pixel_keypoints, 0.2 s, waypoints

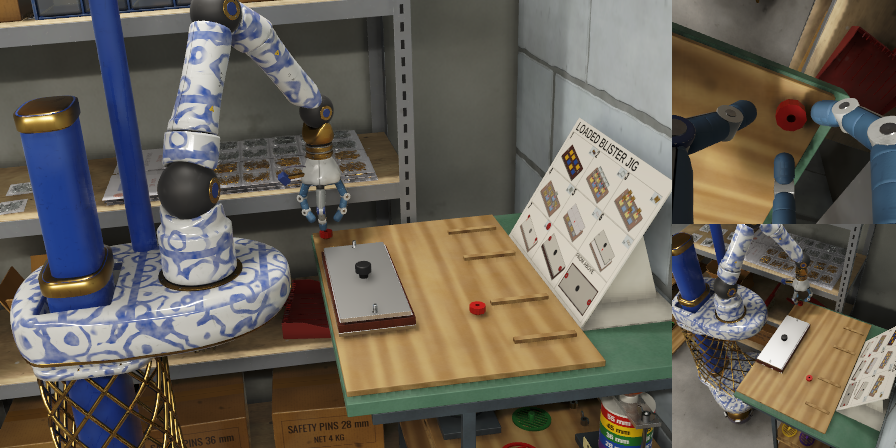R -27 -12 1847, 6 92 38, 4 -38 92, 48, tips 0 -32 147, 27 16 147, -28 16 146. Base. Camera 766, -6 -92 -39

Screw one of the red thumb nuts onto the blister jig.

R484420504486504502488486505t500499500i500500500m500500500
